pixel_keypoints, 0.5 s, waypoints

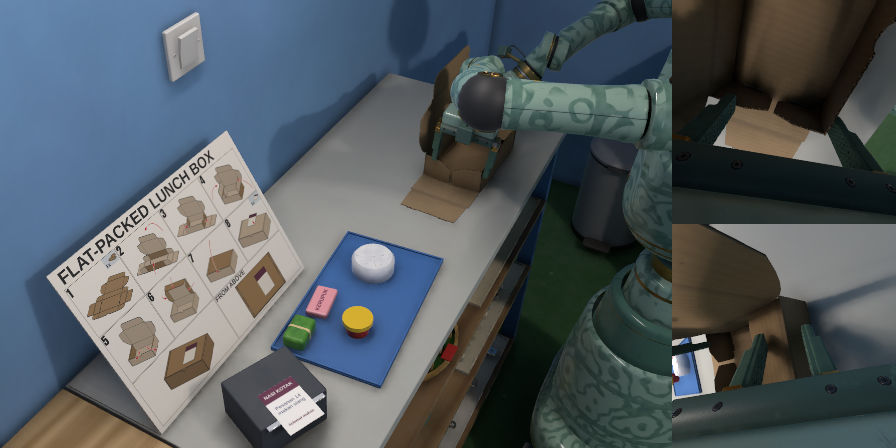R 336 -247 1712, -68 64 37, 44 -5 90, 40. L 266 -131 1574, -8 74 67, 90 35 -27, 104. Base. Camera 971, 0 -77 -64

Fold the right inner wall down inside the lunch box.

R683311481638354510645345496 L633342504650424503597400503 B500500500
